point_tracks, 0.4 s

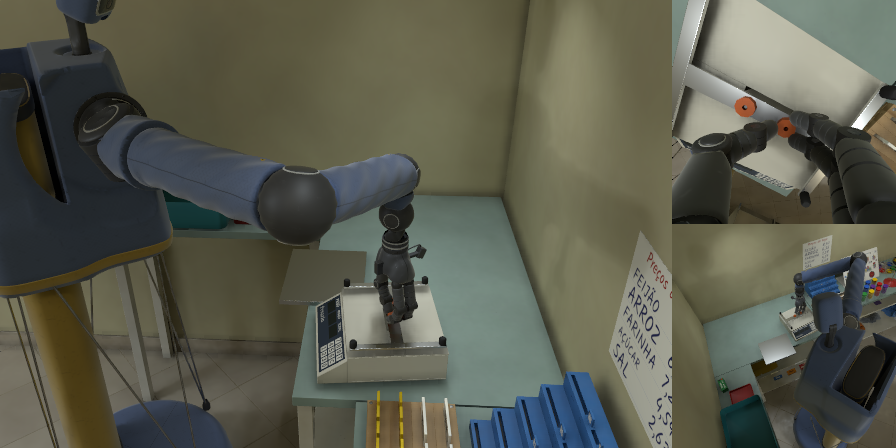R 135 207 1503, 1 87 49, 46 43 -78, 13, tips 0 -19 176, 15 16 177, -15 16 176. Base. Camera 1048, -1 -87 -49
0: (393.3, 267.9, 1.444)
1: (388.1, 306.3, 1.516)
2: (395.4, 313.8, 1.490)
3: (0.000, -0.019, 0.176)
4: (0.015, 0.016, 0.177)
5: (-0.015, 0.016, 0.176)
base: (0.000, 0.000, 0.000)

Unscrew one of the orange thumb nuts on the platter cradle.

0: (393.4, 268.5, 1.443)
1: (388.5, 308.7, 1.509)
2: (395.0, 312.4, 1.496)
3: (0.000, -0.010, 0.172)
4: (0.015, 0.010, 0.175)
5: (-0.015, 0.012, 0.175)
